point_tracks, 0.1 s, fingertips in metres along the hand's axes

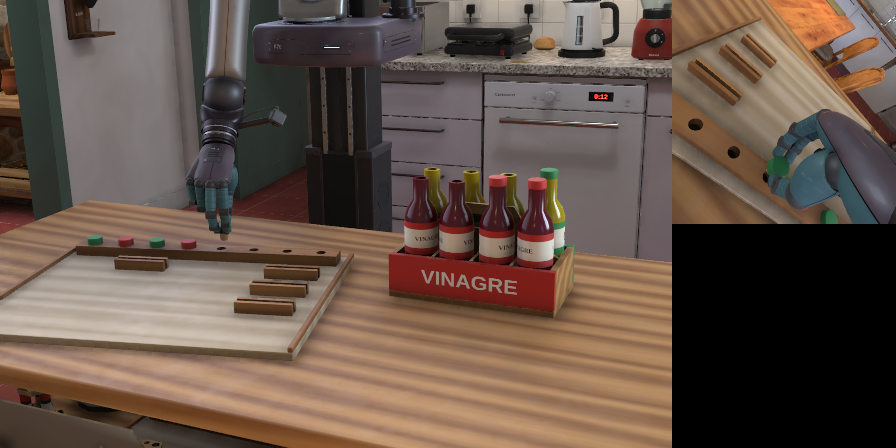R -194 -1 1615, 3 96 29, -14 29 -95, 18, tips 15 30 124, 24 63 125, 6 63 124, -10 40 61, -21 39 55. Base. Camera 535, -3 -96 -29
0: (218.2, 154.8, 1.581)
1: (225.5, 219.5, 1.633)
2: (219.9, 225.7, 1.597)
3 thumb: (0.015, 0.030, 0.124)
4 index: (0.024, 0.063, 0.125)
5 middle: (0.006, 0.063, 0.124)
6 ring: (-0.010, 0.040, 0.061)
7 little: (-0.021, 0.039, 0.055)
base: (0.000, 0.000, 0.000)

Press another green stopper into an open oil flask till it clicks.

0: (241.6, 130.7, 1.556)
1: (246.8, 198.3, 1.602)
2: (244.5, 201.8, 1.580)
3 thumb: (0.017, 0.051, 0.117)
4 index: (0.022, 0.052, 0.121)
5 middle: (0.006, 0.054, 0.121)
6 ring: (-0.010, 0.040, 0.059)
7 little: (-0.021, 0.039, 0.054)
